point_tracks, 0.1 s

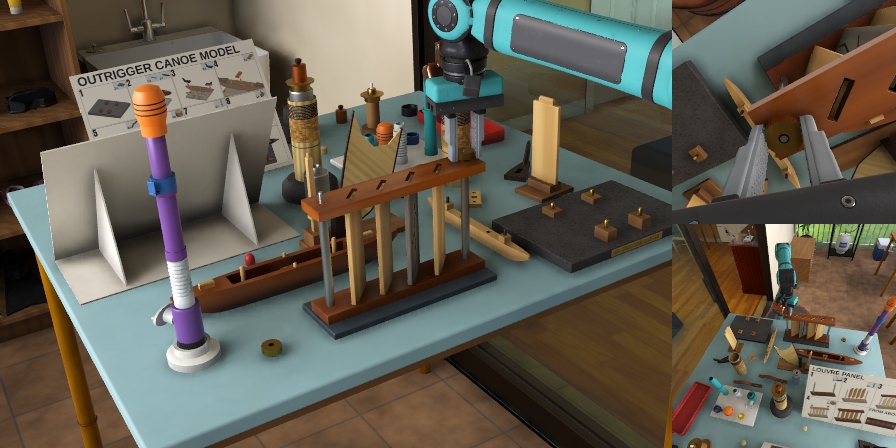R 204 -116 1357, 7 90 44, -97 16 -17, 29. Camera 724, -7 -90 -44
0: (463.2, 76.6, 1.304)
1: (478.1, 147.7, 1.361)
2: (449.1, 152.3, 1.353)

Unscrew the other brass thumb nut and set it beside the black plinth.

0: (463.1, 76.7, 1.305)
1: (467.4, 148.2, 1.364)
2: (459.9, 152.1, 1.351)
